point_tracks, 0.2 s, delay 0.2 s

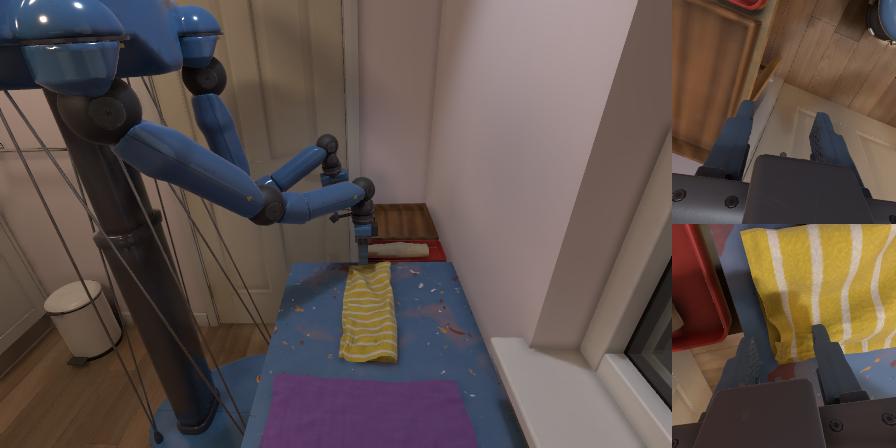R 86 104 1115, 4 92 39, -4 40 -92, 48. L 12 -76 1295, 18 85 49, -98 22 -1, 51. Base. Camera 1504, -5 -87 -48
0: (361.6, 221.1, 1.068)
1: (361.7, 250.9, 1.146)
2: (362.4, 261.3, 1.083)
10: (332.1, 172.5, 1.236)
11: (328.8, 204.6, 1.294)
12: (347.7, 200.4, 1.295)
base: (0.000, 0.000, 0.000)

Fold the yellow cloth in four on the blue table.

0: (362.7, 225.0, 1.072)
1: (362.9, 254.4, 1.150)
2: (363.4, 265.0, 1.087)
10: (332.2, 172.5, 1.236)
11: (328.9, 204.6, 1.294)
12: (347.7, 200.4, 1.295)
